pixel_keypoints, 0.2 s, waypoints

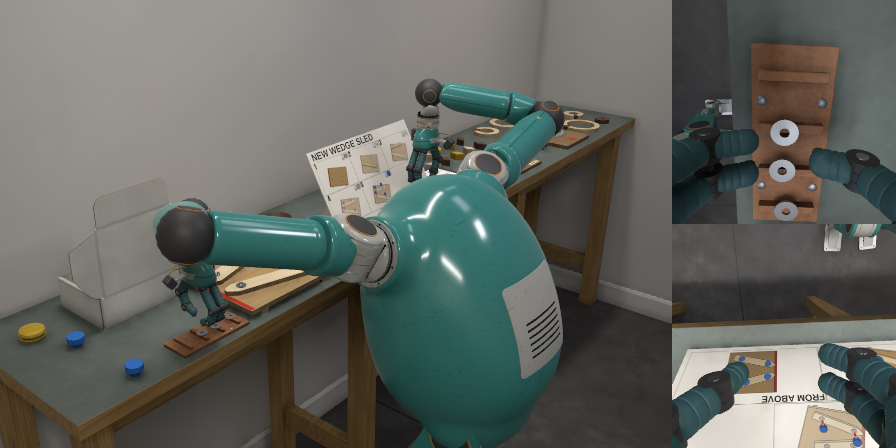R 238 -119 2022, 0 92 40, -65 31 -70, 49, tips 0 -34 146, 12 32 147, -12 32 147. L -283 200 1587, 1 92 39, -75 -25 61, 31, tips 0 24 129, 12 -23 131, -12 -24 131. Base. Camera 865, 0 -92 -40

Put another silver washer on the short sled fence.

R589368500595426501579438499t500500500i500500500m500500500 L361570503t500500500i500500500m500500500 B500500500
